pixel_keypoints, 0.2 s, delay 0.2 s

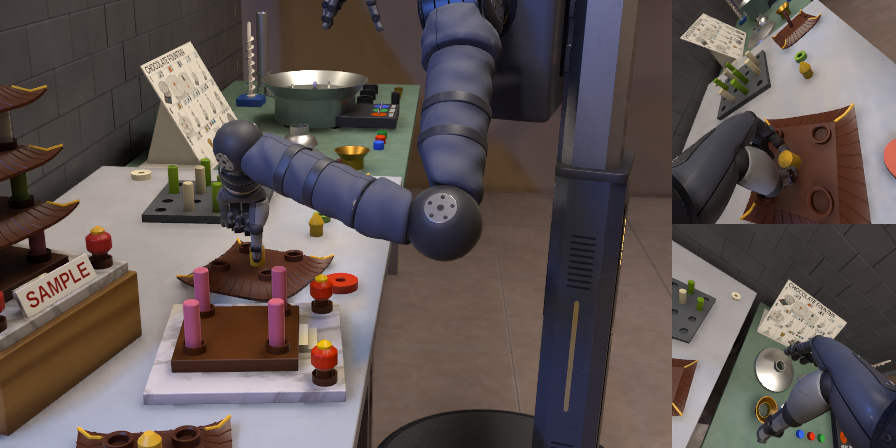R 35 -425 1858, 0 94 34, -95 -11 30, 96, tips 15 -12 123, 21 106 124, 4 106 125, -13 107 122, -28 104 102. L -125 40 1367, 2 94 34, 10 34 -94, 9, tips 15 -30 124, 16 -64 125, 6 -43 73, -10 -40 65, -21 -39 58. Base. Camera 540, 0 -94 -34

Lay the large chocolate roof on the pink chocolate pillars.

R516127500 L416420498420533501420526495t502482494i502517494m500500496r500500496l501499496 B500500500
